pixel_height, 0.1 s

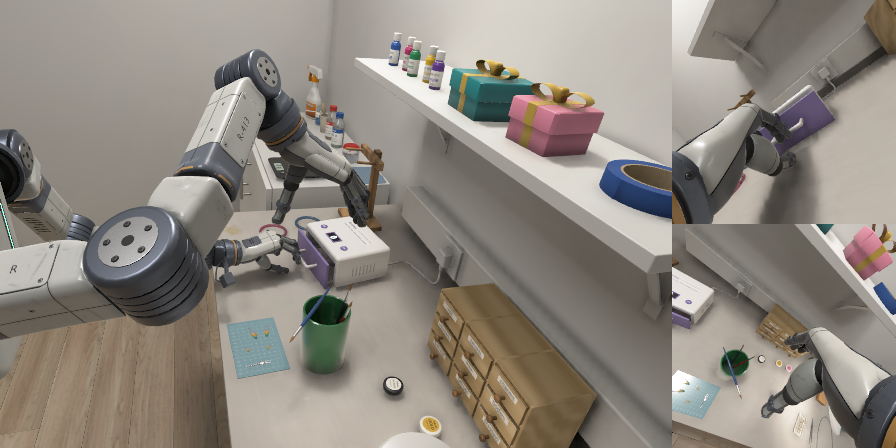R 5 329 606, 0 100 0, 96 0 28, 96, tips 15 -12 123, 21 106 124, 4 106 125, -13 107 122, -28 104 102. L -50 657 942, 62 71 33, -63 71 -32, 22, tips 15 -28 125, 24 -65 126, 6 -65 125, -10 -41 66, -22 -39 60. Camera 689, 5 49 87, 100 -10 0

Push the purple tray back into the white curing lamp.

R317214359500500500500 L295262032500500500501t500500500i500500500m501499500r500500500l500499500
